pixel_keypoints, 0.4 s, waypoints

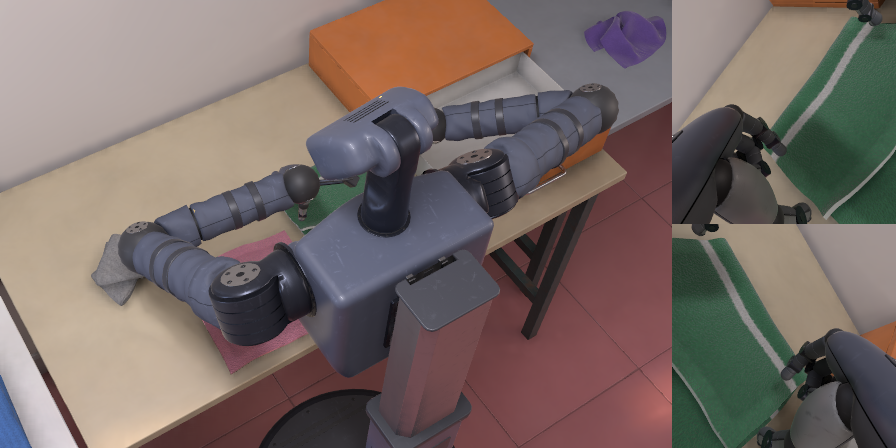R 97 -133 2026, 2 50 87, -85 -45 28, 33, tips 15 14 124, 15 80 125, 6 44 74, -10 40 66, -22 39 59. L -77 -44 1952, -4 59 80, 17 80 -58, 33, tips 15 -14 124, 15 -80 125, 6 -43 74, -10 -40 66, -22 -39 60. Base. Camera 1615, 4 -59 -80

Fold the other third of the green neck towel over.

R546273431554342432529325432t500499500m500500500r500500500l500500500 L461335424463411428458385427t500500500i500499499m500500500r500500499l500501500 B500500500
